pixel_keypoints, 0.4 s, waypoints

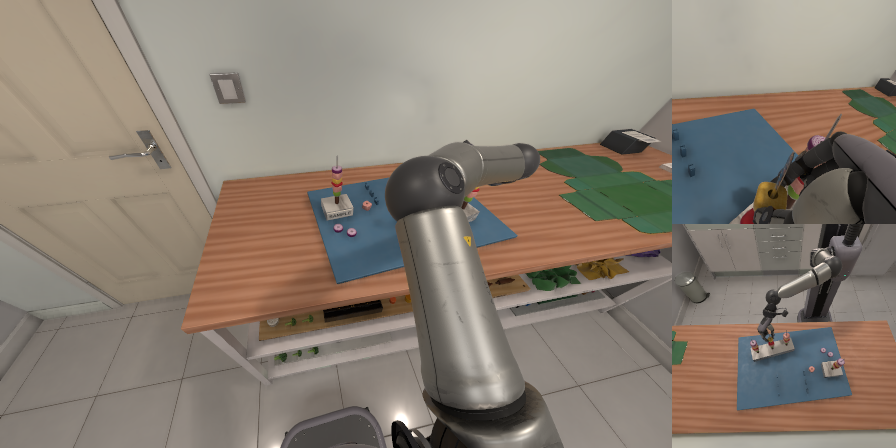R 348 -114 631, -34 35 87, 73 -48 48, 8, tips 12 24 104, 14 51 105, 5 38 53, -9 36 47. Base. Camera 546, 0 -70 -71

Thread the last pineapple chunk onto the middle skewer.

R656417543615454539619450532t503523492i503479491m500500500r500500499
